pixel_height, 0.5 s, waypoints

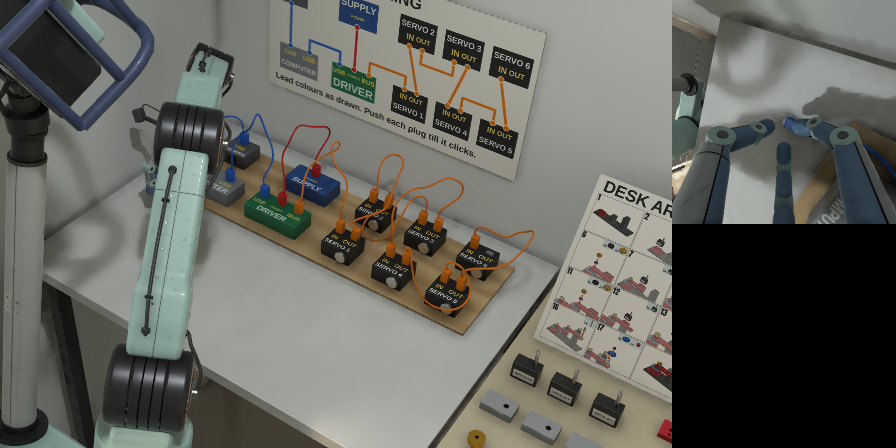R -279 1100 1408, -36 83 -42, 55 55 62, 24, tips 0 -20 146, 18 10 146, -18 10 146. Base. Camera 1152, 3 64 77, 100 -5 0

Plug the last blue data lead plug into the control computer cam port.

R159199028477500520503t500499500i501501501m499501501 B500500500
